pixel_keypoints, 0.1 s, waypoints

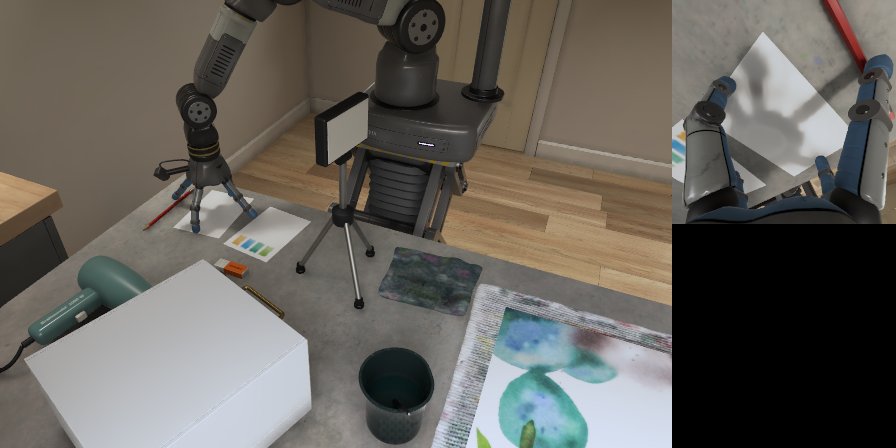R -252 -32 1082, 1 80 60, 35 -56 75, 123, tips 0 -70 123, 94 0 111, 0 67 122, -91 0 113. Camera 625, -1 -80 -59

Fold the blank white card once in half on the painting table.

R371404504370495527390463483t500528503i493500506m500462501r505500504
